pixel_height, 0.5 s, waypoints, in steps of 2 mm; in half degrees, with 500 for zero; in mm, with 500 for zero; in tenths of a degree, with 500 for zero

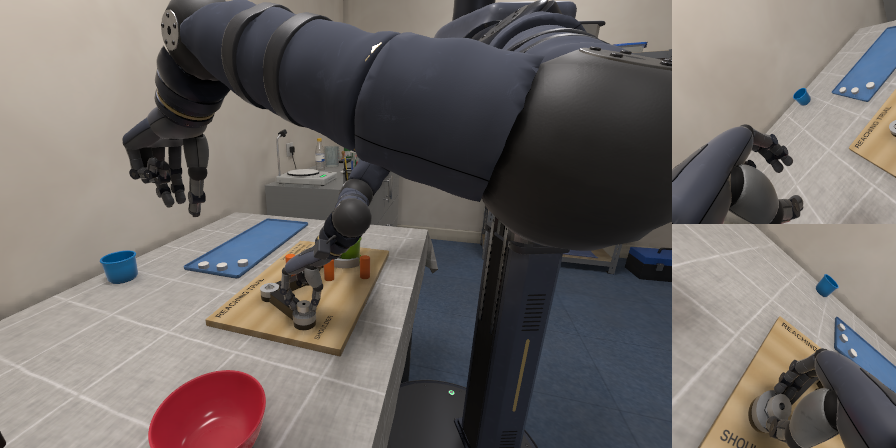R -78 382 606, 0 100 -1, -94 0 35, 26, tips 15 25 125, 23 66 125, 6 67 126, -10 43 56, -22 42 51. L -211 111 438, -11 99 9, 78 14 -62, 35, tips 15 -21 125, 24 -72 126, 6 -72 126, -10 -40 66, -21 -39 60. Base. Camera 1185, -1 32 95, 100 2 0

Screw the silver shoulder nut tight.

R302302402501371500506t500498499i500502500m500503500r500500500l500500500 L183199537500500500500t500501500i500500500m500500500r500499500l500500500 B500500500
